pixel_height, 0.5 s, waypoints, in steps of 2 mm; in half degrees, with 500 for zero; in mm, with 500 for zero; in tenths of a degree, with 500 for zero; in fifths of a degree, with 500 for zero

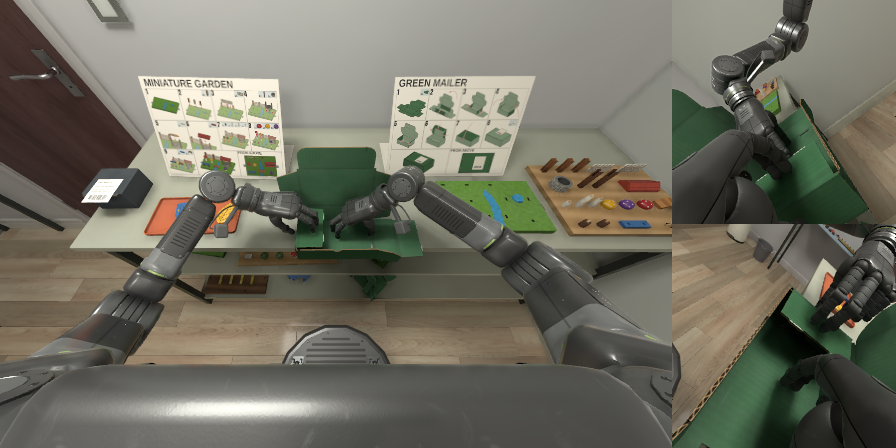R 52 566 339, -1 100 1, -100 -1 -1, 82, tips 15 -1 124, 23 94 126, 6 98 125, -10 41 65, -21 39 58. L -93 513 321, 35 94 0, -94 35 -1, 48, tips 15 -15 124, 24 -78 125, 6 -79 125, -10 -40 66, -22 -39 60. Base. Head 0 55. Camera 1382, 0 84 55, 100 0 0

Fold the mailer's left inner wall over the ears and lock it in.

R354235401499501497499t501500500i500502500m500498501r500500500l500500500 L303228434500500506501t500500500i500500500m501498501r500500500l500500500
